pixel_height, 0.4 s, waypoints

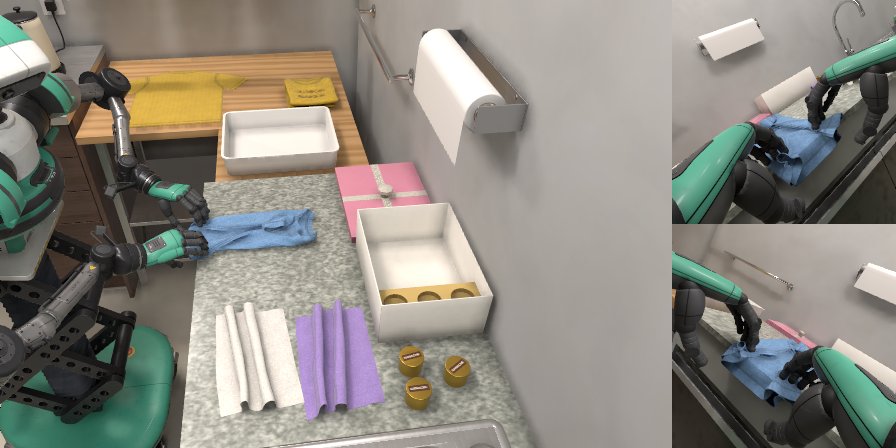R -356 889 955, 36 83 42, 72 -54 43, 55, tips 15 12 124, 21 81 125, 4 84 125, -13 82 122, -27 85 110. L -375 887 1062, 45 84 -31, -82 53 22, 58, tips 15 -9 125, 21 -82 125, 4 -83 126, -13 -82 121, -27 -82 109. Base. Camera 890, 0 64 77, 100 0 0

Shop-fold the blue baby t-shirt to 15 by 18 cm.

R189250006500500500487t500506500i500492500m500492500r500492500l499506498 L190223008500500500487t500495500i500508500m500508500r500508500l500507500 B499500500
